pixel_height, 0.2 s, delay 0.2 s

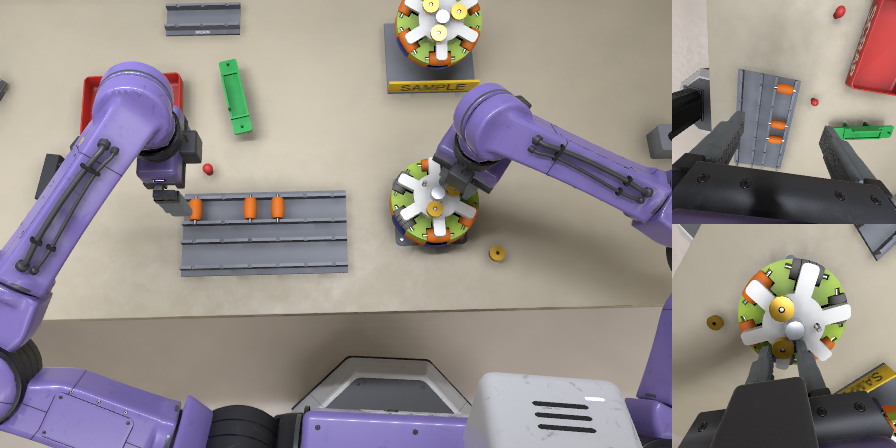R 192 867 326, 0 100 0, -83 0 56, 32. L -219 788 307, 0 100 0, -3 0 100, 94. Base. Camera 963, 0 96 29, 100 0 0

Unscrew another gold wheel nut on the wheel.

R460186096501613500500 L181175175 B500500500
